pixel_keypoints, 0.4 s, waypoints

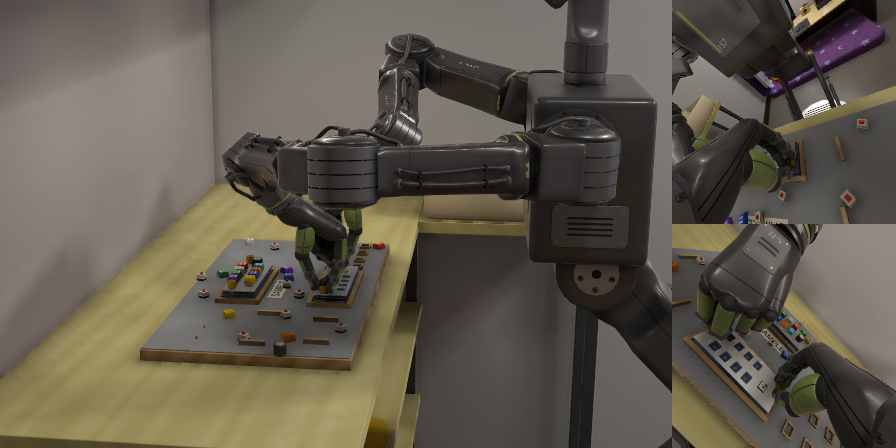R 1 56 1850, 2 97 25, -100 4 -8, 6, tips 17 37 124, 23 57 124, 6 59 125, -10 43 56, -22 42 51. L -21 89 1722, 1 96 26, -98 7 -21, 1, tips 12 -37 124, 25 -57 126, 6 -51 124, -10 -43 55, -22 -42 51. Base. Camera 581, 0 -97 -26

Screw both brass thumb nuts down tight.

R499444501505550499494549503t501505499i500499500m500496499r500500500l501498501 L485473499480586500491586497t503493498i498507497m500500500r500500500l500500500 B500499500
